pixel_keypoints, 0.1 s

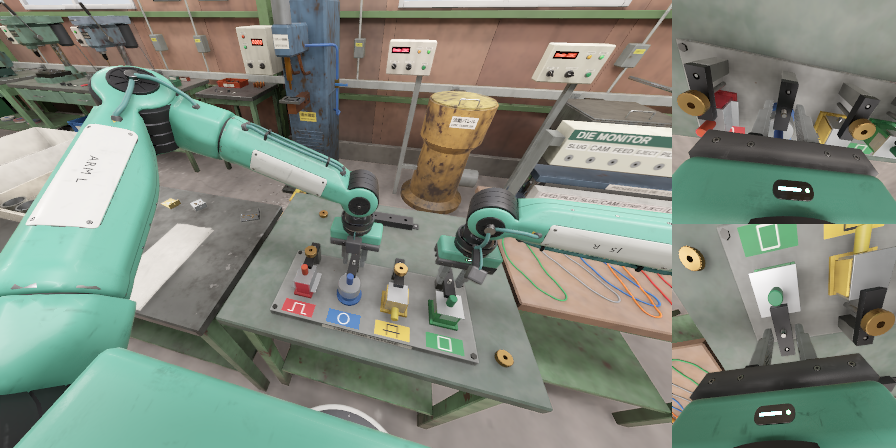R 271 133 533, 0 73 69, -97 -17 18, 32. L 46 92 574, 0 73 69, 97 16 -17, 32. Base. Camera 558, 0 -73 -69

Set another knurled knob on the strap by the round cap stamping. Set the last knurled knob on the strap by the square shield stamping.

R639520457629576464604569464 L518487493526542495505537493 B500500500
